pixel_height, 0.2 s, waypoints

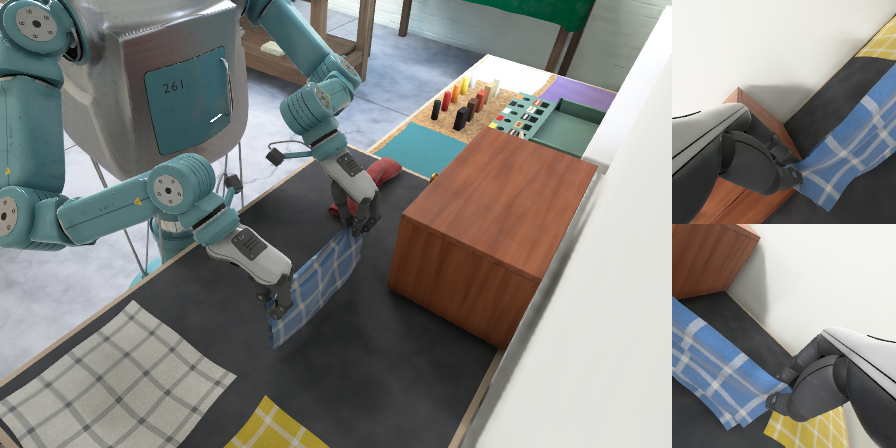R -54 556 434, 15 98 -9, 83 -17 -53, 0, tips 14 34 125, 21 48 125, 4 49 125. L 71 555 609, 13 99 -11, -77 17 62, 0, tips 14 -35 125, 21 -48 125, 4 -48 125. Base. Camera 687, 4 67 74, 100 -6 0

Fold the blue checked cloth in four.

R275305131500501501500t503515495i500491496m501498499 L356228131t502483494i499510496m500504498 B499500500
